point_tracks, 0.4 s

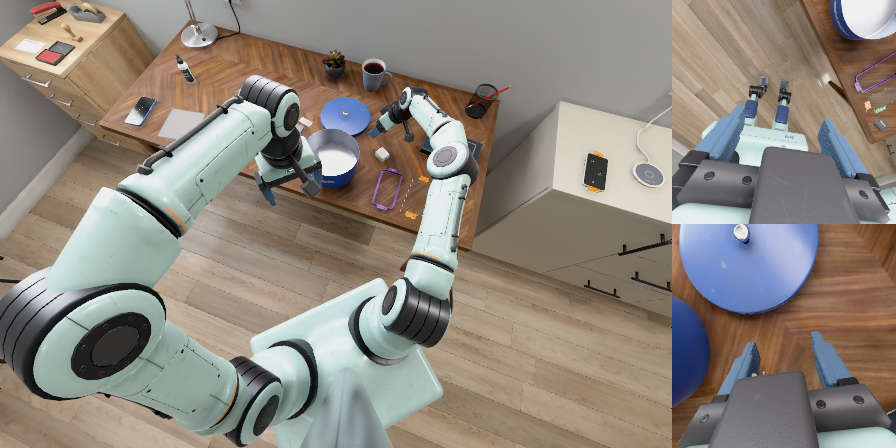R 165 -357 981, -28 3 96, 74 -63 24, 66. L -89 -75 561, 0 36 93, 91 -39 15, 94. Camera 836, 0 -36 -93
0: (395.2, 113.9, 0.866)
1: (370.9, 134.0, 0.970)
2: (387.0, 121.6, 0.991)
10: (282.8, 153.8, 0.449)
11: (317.7, 178.3, 0.570)
12: (268.0, 197.8, 0.552)

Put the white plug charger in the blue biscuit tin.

0: (395.2, 119.4, 0.832)
1: (373.3, 143.5, 0.939)
2: (390.7, 131.2, 0.959)
10: (282.7, 153.6, 0.449)
11: (317.6, 178.1, 0.570)
12: (267.9, 197.7, 0.552)
